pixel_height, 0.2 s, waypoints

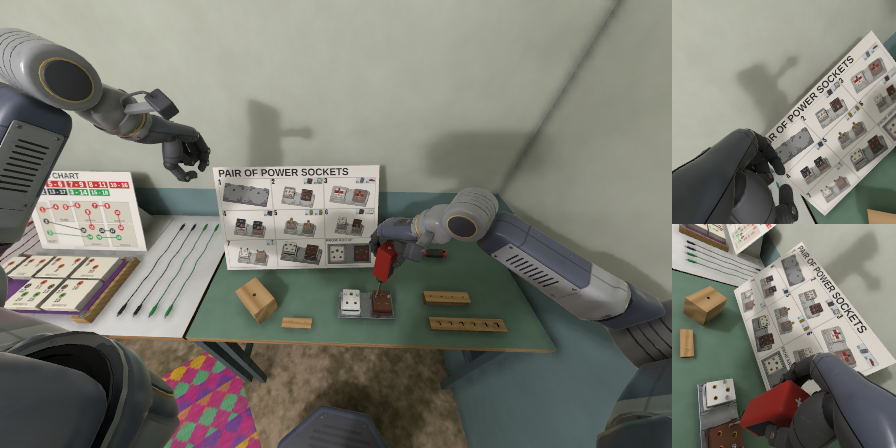R 125 449 340, 0 100 0, -68 0 73, 36, tips 15 20 124, 23 71 125, 7 71 125, -10 43 56, -22 42 51. L -293 261 413, 0 100 0, -17 0 -99, 4, tips 17 -33 107, 18 -61 108, 6 -43 74, -10 -40 66, -21 -39 60. Base. Camera 693, 0 70 71, 100 0 0

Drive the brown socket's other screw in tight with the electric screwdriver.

R385257240500500500485t503533490i498484496m499484494r500500501l500500500 L198175432500500500501t500500500i500500500m500499500r500500500l500500499
